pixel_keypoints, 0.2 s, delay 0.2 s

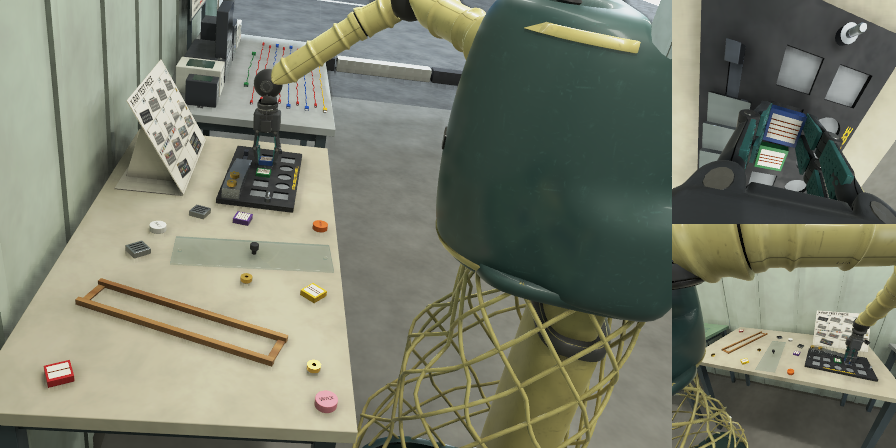R -221 -215 1957, -7 90 43, 100 7 3, 43. Base. Camera 835, 13 -87 -48

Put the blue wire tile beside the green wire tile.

R430346503421400503438402503 B500500500
